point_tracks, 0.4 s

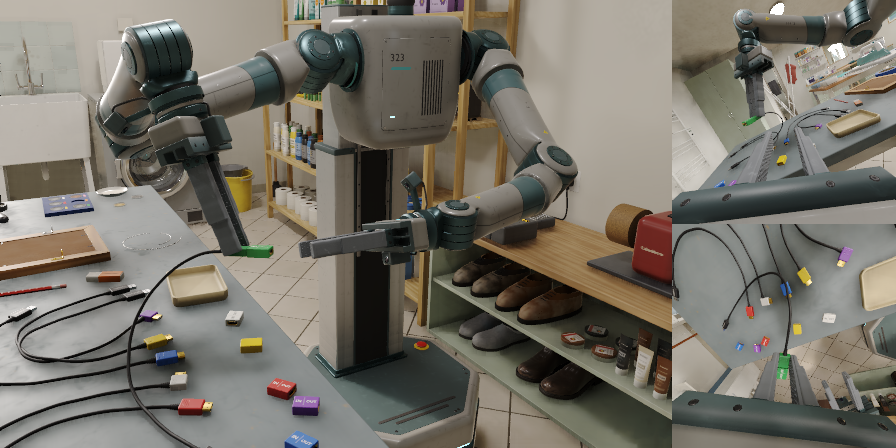R -133 24 759, 35 93 10, 18 -17 97, 19. L -35 38 882, -91 14 -40, -40 3 92, 40. Camera 418, -1 -95 -31
0: (198.1, 154.8, 0.747)
1: (227.7, 244.8, 0.740)
2: (238.1, 238.8, 0.778)
10: (381.5, 236.5, 0.929)
11: (304.9, 248.0, 0.909)
12: (319.5, 248.4, 0.854)

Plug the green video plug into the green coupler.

0: (197.2, 220.4, 0.737)
1: (222.6, 312.3, 0.739)
2: (232.3, 306.7, 0.756)
10: (381.5, 236.6, 0.929)
11: (304.8, 248.0, 0.909)
12: (319.3, 248.4, 0.854)
